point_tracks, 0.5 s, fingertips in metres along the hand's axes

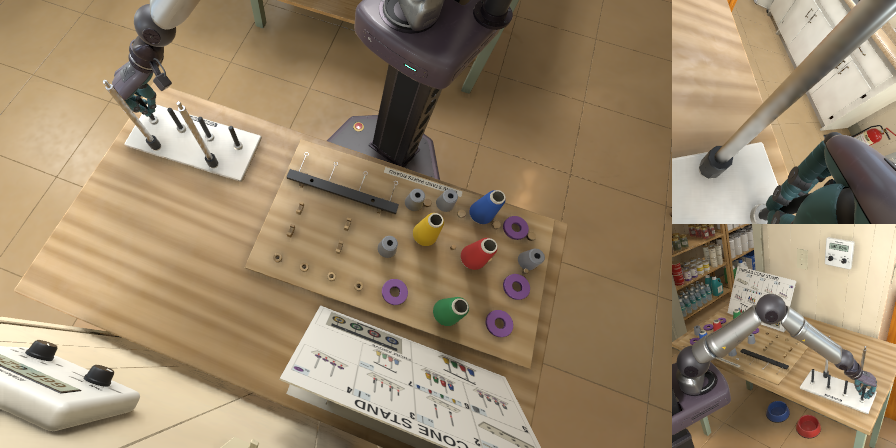R -465 -279 942, -3 30 95, -92 36 -14, 0, tips 14 37 124, 21 48 125, 3 55 125, -13 47 122, -28 49 109. Base. Camera 871, 2 -34 -94
0: (121.1, 76.9, 0.828)
1: (149.7, 108.0, 0.944)
2: (141.6, 110.6, 0.941)
3 thumb: (0.014, 0.037, 0.124)
4 index: (0.021, 0.048, 0.125)
5 middle: (0.003, 0.055, 0.125)
6 ring: (-0.013, 0.047, 0.122)
7 little: (-0.028, 0.049, 0.109)
base: (0.000, 0.000, 0.000)

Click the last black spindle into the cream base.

0: (122.1, 78.7, 0.833)
1: (150.4, 109.5, 0.949)
2: (142.4, 112.0, 0.946)
3 thumb: (0.015, 0.050, 0.119)
4 index: (0.021, 0.048, 0.124)
5 middle: (0.004, 0.046, 0.121)
7 little: (-0.028, 0.050, 0.109)
